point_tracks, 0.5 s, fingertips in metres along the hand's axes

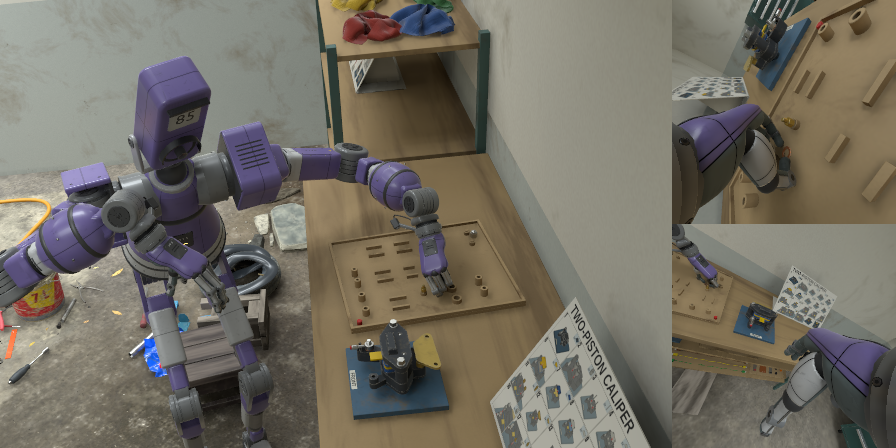R -274 140 1499, 8 83 55, 94 11 -31, 96, tips 15 -12 123, 21 106 124, 4 106 125, -13 107 122. L 260 161 1869, 41 78 46, 12 -55 82, 9, tips 17 -29 106, 18 -64 108, 6 -43 74, -10 -40 66. Base. Camera 2014, -7 -83 -55
0: (184.0, 244.8, 1.432)
1: (169.7, 290.1, 1.517)
2: (222.1, 298.6, 1.481)
3 thumb: (0.015, -0.012, 0.123)
4 index: (0.021, 0.106, 0.124)
5 middle: (0.004, 0.106, 0.125)
6 ring: (-0.013, 0.107, 0.122)
10: (423.7, 251.3, 1.814)
11: (441.2, 285.1, 1.881)
12: (441.1, 292.6, 1.857)
13 thumb: (0.017, -0.029, 0.106)
14 index: (0.018, -0.064, 0.108)
15 middle: (0.006, -0.043, 0.074)
16 ring: (-0.010, -0.040, 0.066)
base: (0.000, 0.000, 0.000)

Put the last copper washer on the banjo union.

0: (184.1, 244.7, 1.432)
1: (169.8, 290.1, 1.517)
2: (222.2, 298.5, 1.481)
10: (423.7, 251.8, 1.815)
11: (441.2, 285.9, 1.882)
12: (441.1, 292.4, 1.861)
13 thumb: (0.017, -0.032, 0.106)
14 index: (0.018, -0.059, 0.107)
15 middle: (0.006, -0.043, 0.073)
